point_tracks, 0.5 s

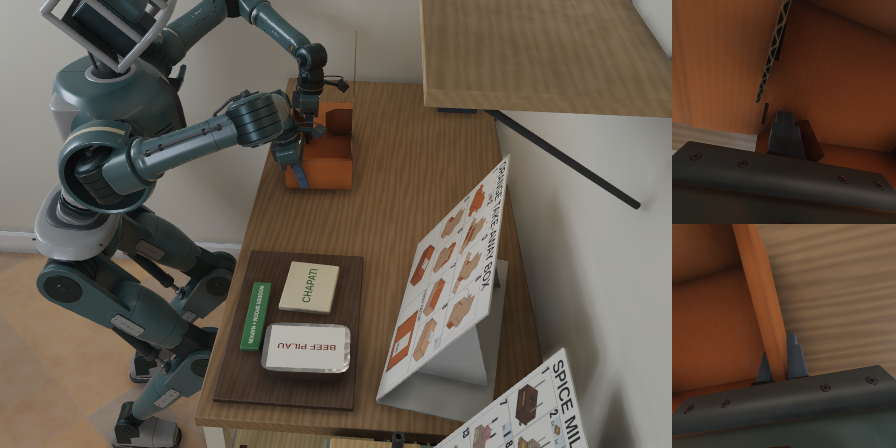R -75 -103 1612, 28 75 60, -5 64 -77, 9. L -72 -236 1780, -6 84 55, -1 55 -84, 0. Base. Camera 968, 1 -77 -63
0: (286.8, 138.1, 1.540)
1: (303.8, 176.1, 1.624)
2: (302.8, 183.3, 1.601)
10: (309.4, 90.1, 1.714)
11: (307.4, 134.8, 1.771)
12: (307.8, 131.5, 1.788)
base: (0.000, 0.000, 0.000)

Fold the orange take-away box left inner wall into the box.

0: (286.7, 138.1, 1.540)
1: (303.8, 176.5, 1.622)
2: (302.9, 182.7, 1.603)
10: (300.9, 56.0, 1.792)
11: (309.6, 100.2, 1.842)
12: (309.5, 97.8, 1.860)
